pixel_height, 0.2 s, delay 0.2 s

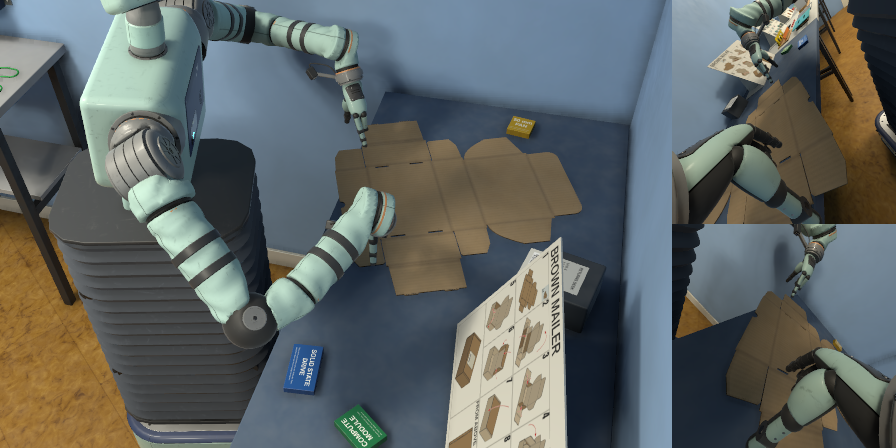R 38 1108 1060, 0 100 -3, 29 2 96, 61, tips 13 -11 103, 13 89 104, 5 37 63. L -3 1105 1421, 0 100 0, -41 0 91, 61, tips 13 11 103, 13 -89 104, 5 -37 63. Base. Camera 1173, -3 70 71, 100 4 0

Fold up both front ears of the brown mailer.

R376237069503492501499t500500500i501500500m500500500 L355131068500500500499t500500500i500500500m500500500 B500500500
